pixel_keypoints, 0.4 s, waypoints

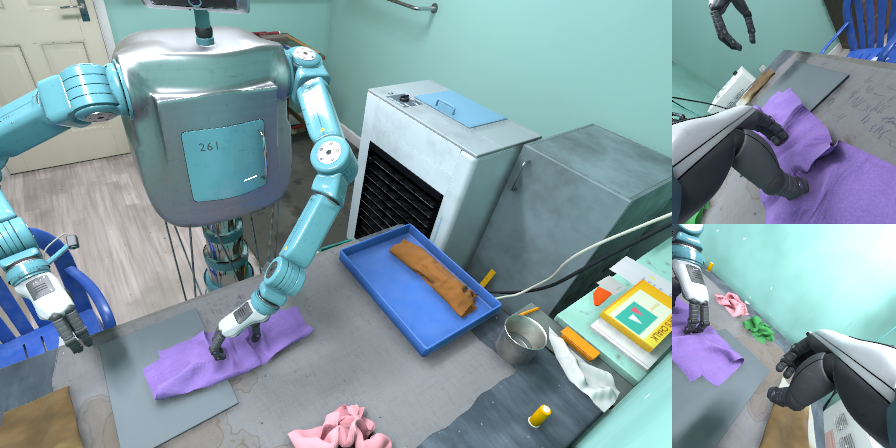R -482 215 725, 20 86 46, 65 23 -72, 25, tips 15 27 124, 21 67 125, 4 67 125. L -228 280 884, -13 78 61, 84 -24 48, 65, tips 15 -5 124, 21 -86 126, 4 -85 125. Base. Camera 814, 9 -77 -64

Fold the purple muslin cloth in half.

R212593500245659503249676497t500500500i500500500m500500500 L398631502418669502385689507t502498501i500500500m500500500 B500500500
